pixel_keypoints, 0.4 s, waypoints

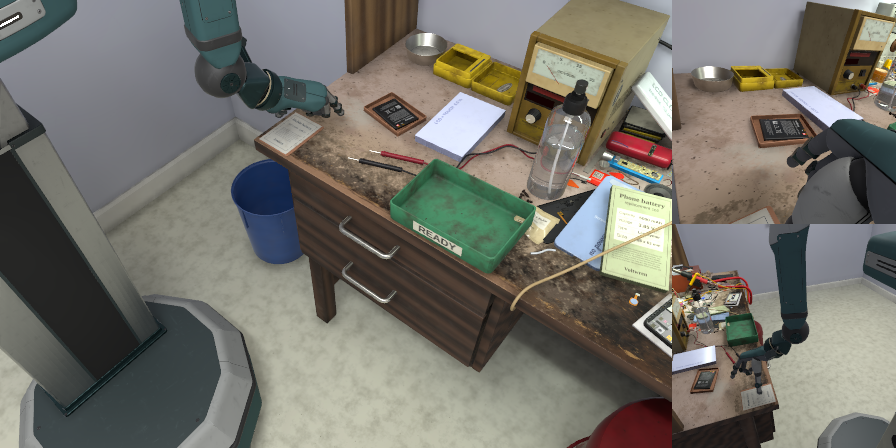R -49 -209 1015, 5 17 98, 100 -1 -5, 69, tips 15 -10 123, 15 104 124, 6 44 74. Camera 685, -5 -65 -76

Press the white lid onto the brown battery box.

R443318507430345509480346506t500500501i500500500m500500500
